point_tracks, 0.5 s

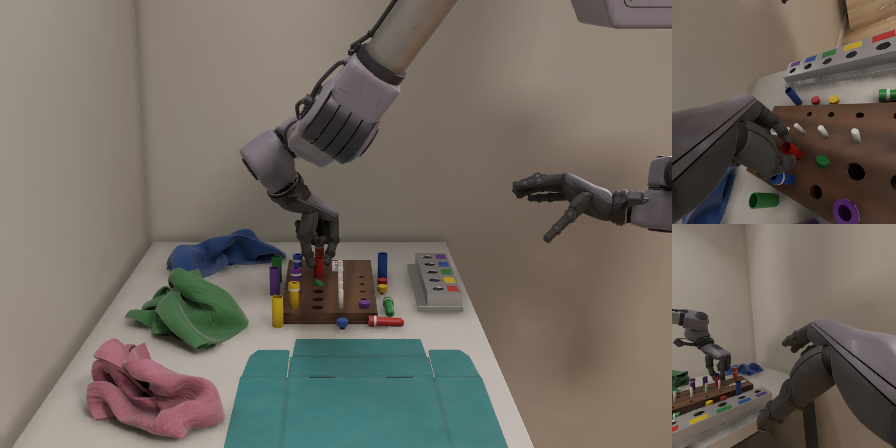R 360 -23 1667, -89 44 5, -36 -78 52, 96, tips 15 -12 123, 26 105 124, 5 106 125, -16 106 122, -40 102 103. L -32 62 1646, 0 97 26, -72 17 -67, 6, tips 14 -31 124, 22 -61 126, 5 -43 74, -11 -40 66, -27 -38 60. Base. Camera 533, 0 -97 -25
0: (593.5, 180.8, 1.661)
1: (548.6, 235.3, 1.637)
2: (518.7, 186.1, 1.697)
3: (0.015, -0.012, 0.123)
4: (0.026, 0.105, 0.124)
5: (0.005, 0.106, 0.125)
6: (-0.016, 0.106, 0.122)
7: (-0.040, 0.102, 0.103)
10: (317.0, 192.3, 1.616)
11: (311.8, 259.0, 1.638)
12: (322.4, 256.1, 1.655)
13: (0.014, -0.031, 0.124)
14: (0.022, -0.061, 0.126)
15: (0.005, -0.043, 0.074)
16: (-0.011, -0.040, 0.066)
17: (-0.027, -0.038, 0.060)
base: (0.000, 0.000, 0.000)

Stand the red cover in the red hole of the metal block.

0: (593.5, 180.8, 1.661)
1: (548.6, 235.3, 1.637)
2: (518.7, 186.0, 1.697)
10: (317.5, 182.2, 1.610)
11: (313.4, 249.0, 1.634)
12: (321.6, 246.9, 1.647)
13: (0.015, -0.042, 0.121)
14: (0.021, -0.052, 0.122)
15: (0.005, -0.043, 0.070)
16: (-0.011, -0.040, 0.062)
17: (-0.027, -0.038, 0.055)
